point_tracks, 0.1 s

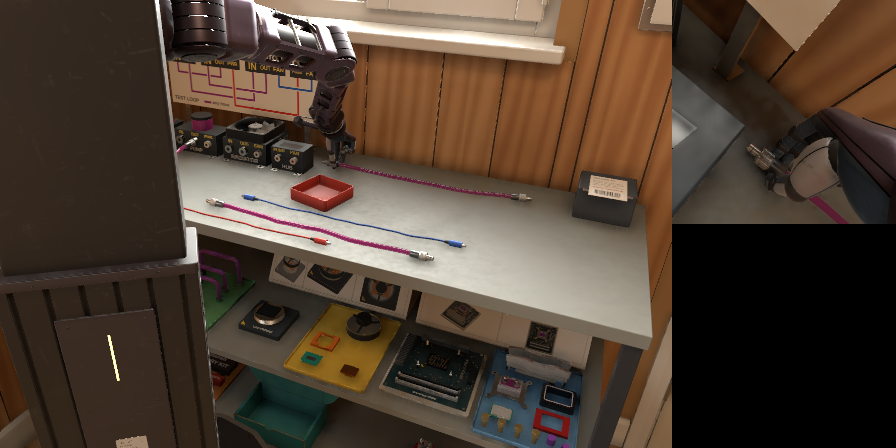R 1 -164 1522, -1 88 48, 42 -43 80, 13, tips 13 25 104, 20 50 106, 6 51 105, -8 33 56, -18 33 50. Base. Camera 592, 2 -88 -48
0: (336.2, 117.9, 1.464)
1: (332.9, 163.6, 1.509)
2: (338.1, 159.3, 1.535)
3: (0.013, 0.025, 0.104)
4: (0.020, 0.050, 0.106)
5: (0.006, 0.051, 0.105)
6: (-0.008, 0.033, 0.056)
7: (-0.018, 0.033, 0.050)
base: (0.000, 0.000, 0.000)

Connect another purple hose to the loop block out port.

0: (336.2, 117.8, 1.464)
1: (334.0, 162.7, 1.514)
2: (337.1, 160.1, 1.530)
3: (0.013, 0.026, 0.104)
4: (0.020, 0.046, 0.105)
5: (0.006, 0.045, 0.105)
